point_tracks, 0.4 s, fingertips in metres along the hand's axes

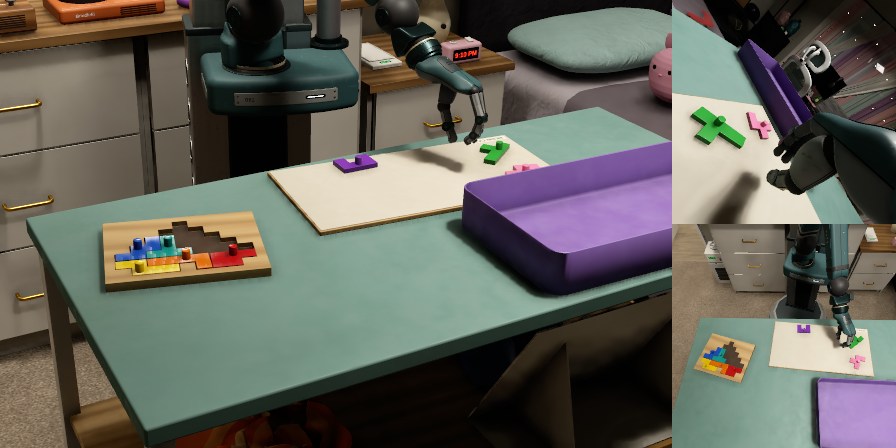R 213 -151 1723, 6 97 23, 77 10 -63, 20, tips 15 29 124, 24 64 125, 6 65 125. Camera 712, 1 -89 -45
0: (458.5, 63.0, 1.696)
1: (450.8, 133.8, 1.735)
2: (470.8, 134.8, 1.710)
3 thumb: (0.015, 0.029, 0.124)
4 index: (0.024, 0.064, 0.125)
5 middle: (0.006, 0.065, 0.125)

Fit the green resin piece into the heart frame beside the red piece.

0: (506.6, 53.1, 1.739)
1: (487.7, 119.1, 1.789)
2: (509.5, 123.0, 1.772)
4 index: (0.024, 0.065, 0.125)
5 middle: (0.006, 0.065, 0.126)
